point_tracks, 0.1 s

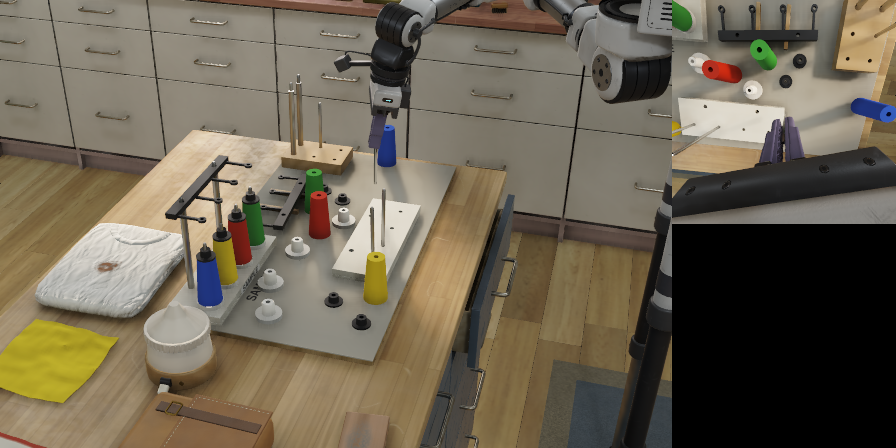R 72 -155 1683, -16 84 52, -1 -53 85, 5. Base. Camera 897, -1 -85 -52
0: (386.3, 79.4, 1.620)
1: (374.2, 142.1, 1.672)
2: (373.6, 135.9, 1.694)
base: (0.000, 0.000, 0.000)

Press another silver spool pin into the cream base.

0: (397.6, 92.7, 1.581)
1: (385.7, 156.6, 1.633)
2: (384.1, 151.5, 1.650)
